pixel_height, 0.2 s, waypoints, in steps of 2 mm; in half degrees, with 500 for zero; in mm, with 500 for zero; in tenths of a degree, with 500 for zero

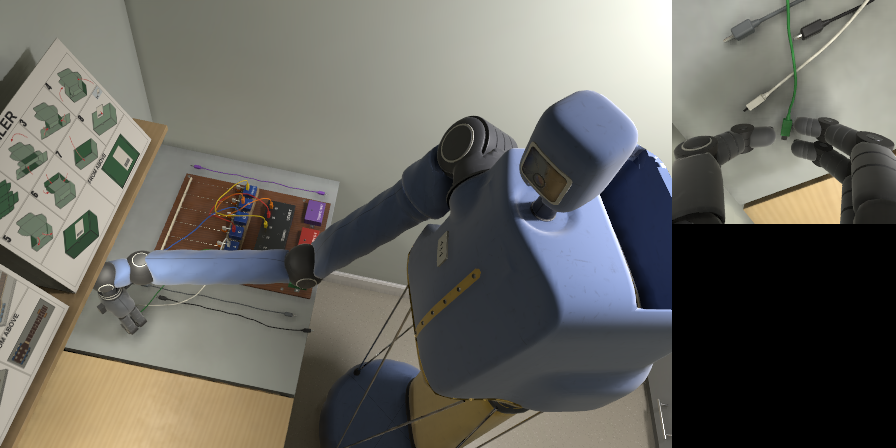R -439 1534 628, 0 100 0, 78 0 -62, 19, tips 0 -21 158, 15 20 160, -15 20 160. Base. Camera 1557, 10 83 55, 99 -12 0

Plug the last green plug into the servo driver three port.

R129316008500493500499t500500500i500500500m500500500 B500500500
